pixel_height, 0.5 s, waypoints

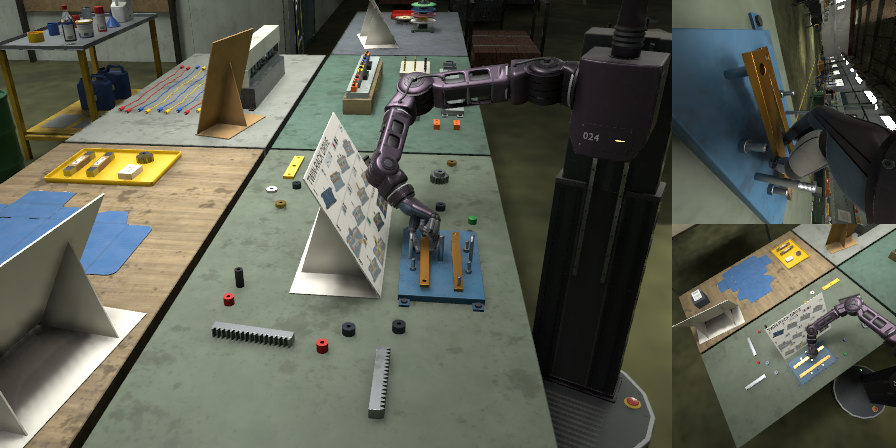R 187 700 1213, -4 81 -59, 99 -5 -12, 6, tips 13 26 104, 14 51 105, 5 38 53, -8 36 47, -18 35 42. Base. Camera 739, -1 46 89, 100 2 0

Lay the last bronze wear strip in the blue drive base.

R425249036500500500494t503531485i505472484m500500500r500500500l500500500 B500500501
